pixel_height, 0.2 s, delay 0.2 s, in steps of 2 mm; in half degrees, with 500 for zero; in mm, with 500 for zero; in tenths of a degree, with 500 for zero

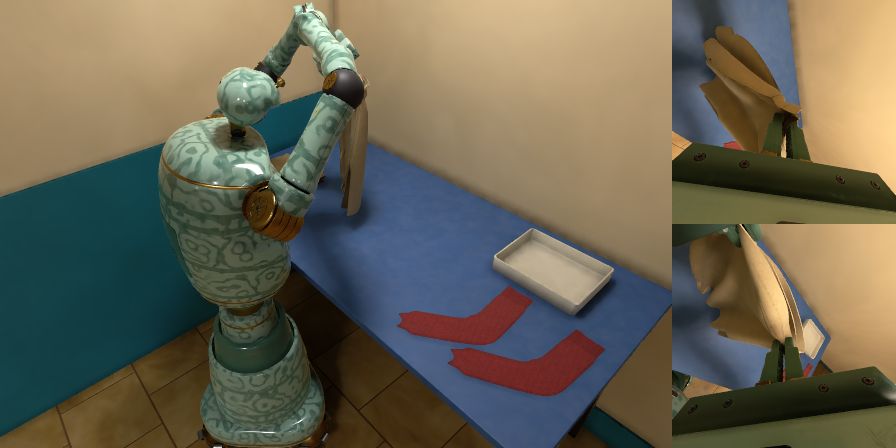R 47 457 1255, 59 79 15, 79 -61 9, 5. L 29 468 1384, 61 79 2, 78 -61 13, 8. Base. Camera 1778, -2 61 80, 100 4 0

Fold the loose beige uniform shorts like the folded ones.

R357083662500505499495 L350072656500505499496 B500500500
